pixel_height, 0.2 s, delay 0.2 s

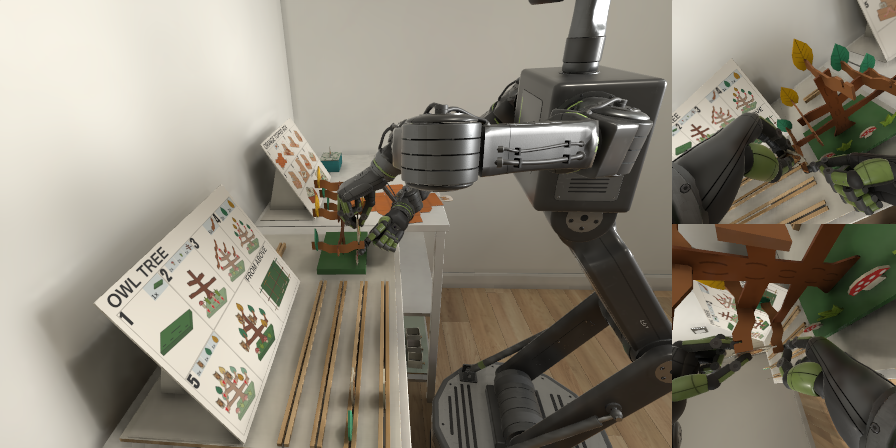R 84 434 793, -4 -29 -96, -73 66 -17, 0, tips 33 78 95, 29 110 122, 5 40 64, -10 37 59, -22 37 55. L 21 384 786, -4 100 5, 99 4 -14, 0, tips 15 -38 124, 23 -51 125, 6 -51 125, -10 -43 56, -22 -41 51. Base. Camera 554, -3 44 90, 100 7 0

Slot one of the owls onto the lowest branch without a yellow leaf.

R383236120500500500500t500501499i501499500m500500500r500500500l500500500 L356221167t501486495i498507497m500506497r500501500l501500501 B500500500
